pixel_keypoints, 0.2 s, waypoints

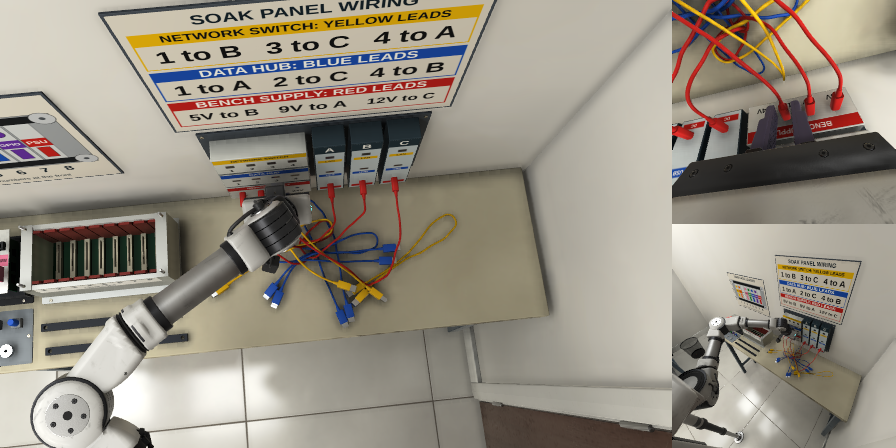R -104 -44 1100, -6 -22 97, -99 10 -3, 20. Base. Camera 1189, 0 -25 -97

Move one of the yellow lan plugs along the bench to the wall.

R441486491 B500500500
